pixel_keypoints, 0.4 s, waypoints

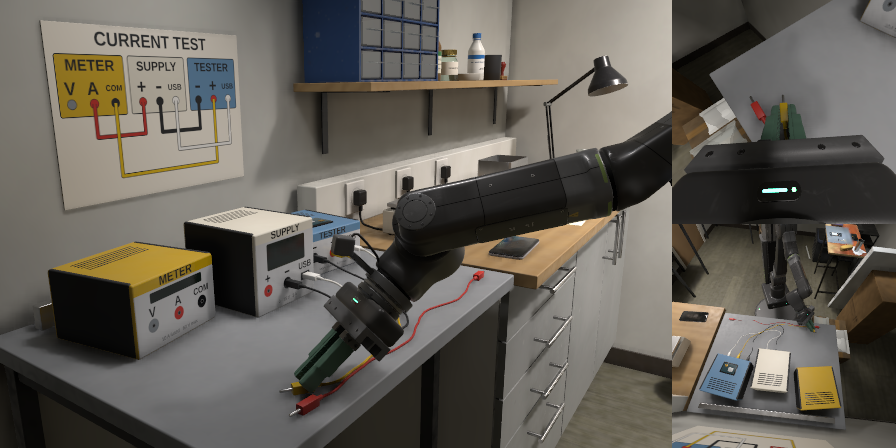R -33 187 707, -69 72 -9, -35 -22 91, 11. Camera 369, -2 -97 -24

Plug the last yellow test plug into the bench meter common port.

R513566529446663571446653556
